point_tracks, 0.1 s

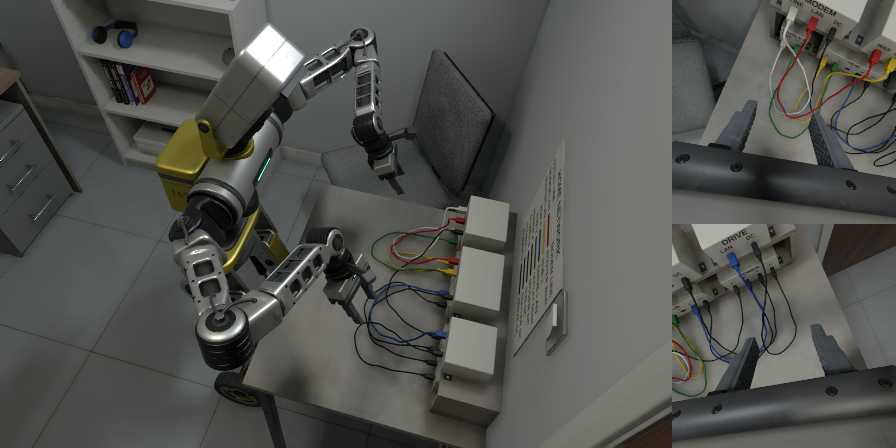R 64 186 1146, 41 72 56, -46 70 -55, 60. L 174 -118 1383, 47 57 68, -8 79 -61, 60. Base. Camera 1285, 1 -61 -79
0: (341.6, 270.3, 1.079)
1: (370.7, 292.0, 1.168)
2: (355.5, 319.9, 1.125)
10: (381.1, 150.3, 1.302)
11: (399.0, 190.7, 1.359)
12: (399.0, 169.1, 1.408)
base: (0.000, 0.000, 0.000)

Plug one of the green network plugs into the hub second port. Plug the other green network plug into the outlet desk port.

done
